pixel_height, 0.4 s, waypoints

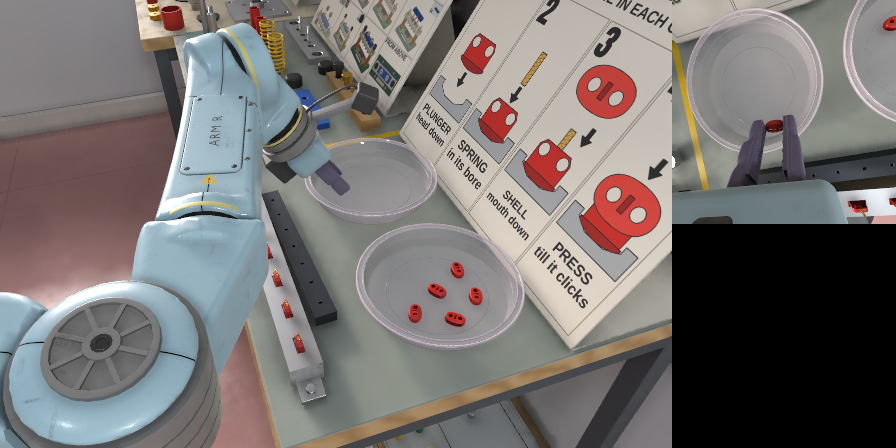R -5 393 525, 53 83 18, 31 1 -95, 21. Base. Camera 445, -1 66 75, 100 2 0

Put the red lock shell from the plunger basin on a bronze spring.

R284182062514500454496 B500500500
